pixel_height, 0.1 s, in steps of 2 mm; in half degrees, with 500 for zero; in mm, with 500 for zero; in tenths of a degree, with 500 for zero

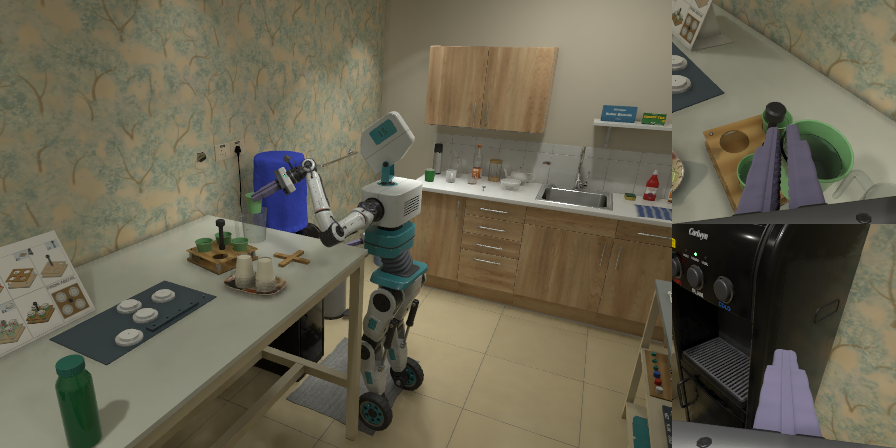R 69 1143 2755, -95 28 -13, -13 0 99, 0. L -327 581 1915, -87 47 -18, -35 -31 88, 7. Base. Camera 1920, 1 34 94, 100 -2 0

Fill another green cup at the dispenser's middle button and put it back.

R343245388500500500501 L247200669499486501493
